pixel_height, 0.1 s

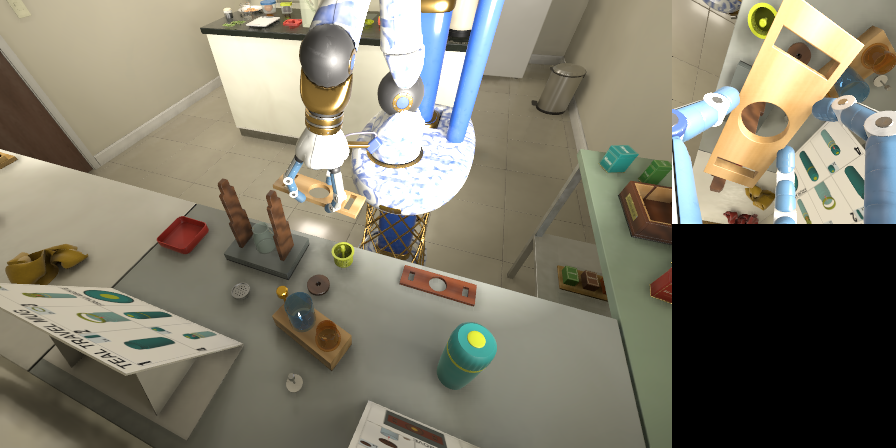R -53 393 443, -14 99 1, -39 -5 -92, 63, tips 0 -49 147, 28 19 145, -29 19 145. Base. Camera 679, -4 73 68, 100 5 0

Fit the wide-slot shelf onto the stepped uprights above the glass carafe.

R293185296501500497485t500521497i501487498m499487498 B500500500
